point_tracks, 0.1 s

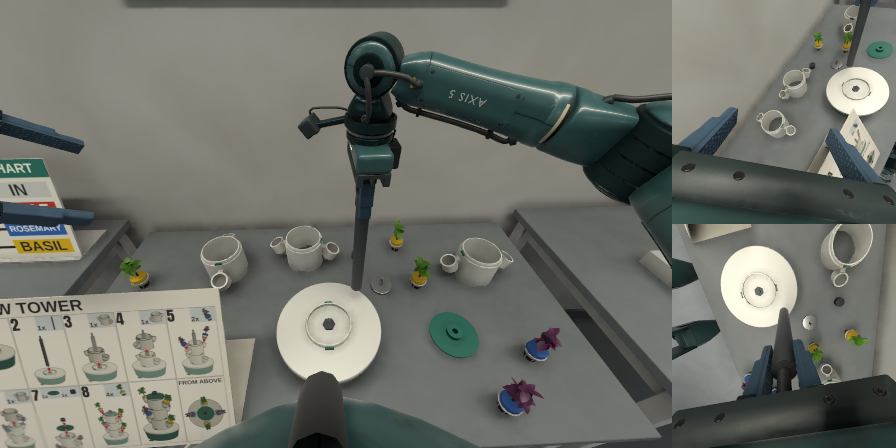R 46 -30 448, 0 75 66, -8 -66 75, 24. L -340 -58 342, 46 11 88, 42 85 -33, 110. Base. Camera 625, 0 -75 -66
0: (367.9, 136.9, 0.369)
1: (364.1, 213.3, 0.431)
2: (360.0, 197.6, 0.465)
10: (-105.6, 143.0, 0.236)
11: (78.2, 220.4, 0.321)
12: (68.6, 141.0, 0.363)
base: (0.000, 0.000, 0.000)

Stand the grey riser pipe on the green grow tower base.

0: (341.3, 150.7, 0.339)
1: (341.5, 225.4, 0.410)
2: (338.5, 217.4, 0.425)
10: (-105.4, 143.4, 0.236)
11: (78.3, 220.7, 0.321)
12: (68.7, 141.2, 0.363)
